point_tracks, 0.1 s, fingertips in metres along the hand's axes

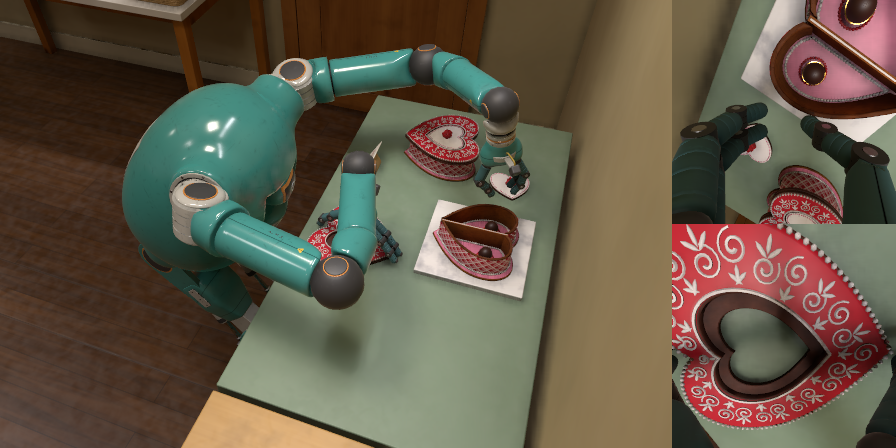R 50 44 1376, 1 68 73, 86 37 -36, 126, tips 0 -101 126, 12 102 129, -12 102 128. L 377 -81 1325, 22 66 72, -96 26 5, 31, tips 0 25 145, 12 -24 147, -12 -24 146. Base. Camera 1838, -2 -69 -73
0: (357.0, 205.8, 1.288)
1: (329.9, 229.9, 1.402)
2: (383.7, 253.6, 1.349)
3 thumb: (0.000, -0.101, 0.126)
4 index: (0.012, 0.102, 0.129)
5 middle: (-0.012, 0.102, 0.128)
10: (500.0, 147.6, 1.239)
11: (489.7, 190.4, 1.327)
12: (511.8, 184.5, 1.324)
13 thumb: (0.000, 0.025, 0.145)
14 index: (0.012, -0.024, 0.147)
15 middle: (-0.012, -0.024, 0.146)
base: (0.000, 0.000, 0.000)

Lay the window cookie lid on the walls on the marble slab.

0: (357.1, 205.8, 1.288)
1: (330.0, 229.9, 1.402)
2: (383.7, 253.6, 1.349)
3 thumb: (0.000, -0.102, 0.126)
4 index: (0.012, 0.103, 0.128)
5 middle: (-0.012, 0.103, 0.128)
10: (503.1, 144.0, 1.262)
11: (493.2, 188.1, 1.345)
12: (512.6, 178.9, 1.352)
14 index: (0.012, -0.023, 0.147)
